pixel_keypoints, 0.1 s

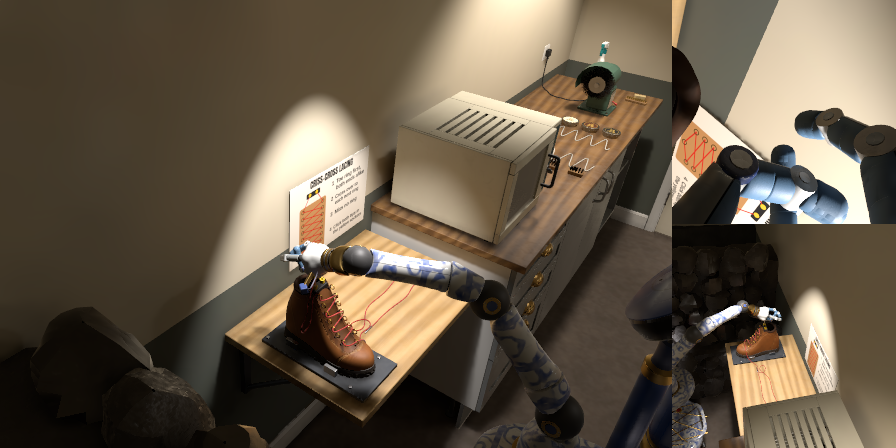R -122 95 1606, -69 2 72, -29 -93 -24, 26, tips 0 29 102, 15 8 147, -15 8 147. Base. Camera 2038, 5 -84 -54

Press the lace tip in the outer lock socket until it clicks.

R484554501456561500452543502t500500499i499500500m501500500
